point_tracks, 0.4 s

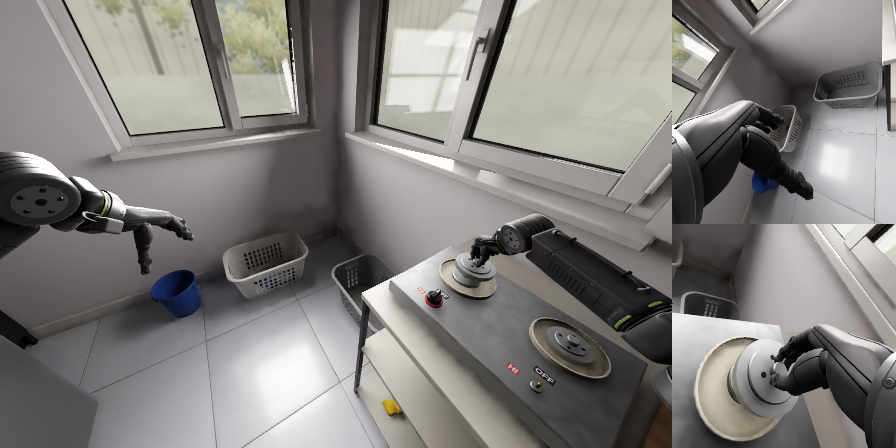R 412 108 650, 0 82 57, 23 -56 80, 14, tips 13 28 105, 21 55 105, 6 56 105, -8 36 47, -18 35 43. L -327 53 438, 0 83 56, -23 54 -81, 81, tips 13 10 103, 18 -89 104, 3 -90 105, -11 -90 102, -24 -88 86. Base. Camera 1376, 0 -83 -56
0: (493.5, 226.7, 0.582)
1: (478.5, 264.3, 0.637)
2: (475.3, 256.1, 0.664)
3: (0.013, 0.028, 0.105)
4: (0.021, 0.055, 0.105)
5: (0.006, 0.056, 0.105)
6: (-0.008, 0.036, 0.047)
7: (-0.018, 0.035, 0.043)
10: (137.4, 194.8, 0.371)
11: (144.2, 268.2, 0.397)
12: (187.5, 234.9, 0.478)
13: (0.013, 0.010, 0.103)
14: (0.018, -0.089, 0.104)
15: (0.003, -0.090, 0.105)
16: (-0.011, -0.090, 0.102)
17: (-0.024, -0.088, 0.086)
base: (0.000, 0.000, 0.000)

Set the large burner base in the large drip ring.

0: (488.4, 230.9, 0.594)
1: (473.9, 266.2, 0.653)
2: (472.1, 261.5, 0.670)
3: (0.015, 0.049, 0.097)
4: (0.018, 0.044, 0.101)
5: (0.005, 0.046, 0.101)
6: (-0.009, 0.036, 0.047)
10: (137.1, 194.8, 0.371)
11: (144.0, 268.3, 0.397)
12: (187.4, 234.9, 0.478)
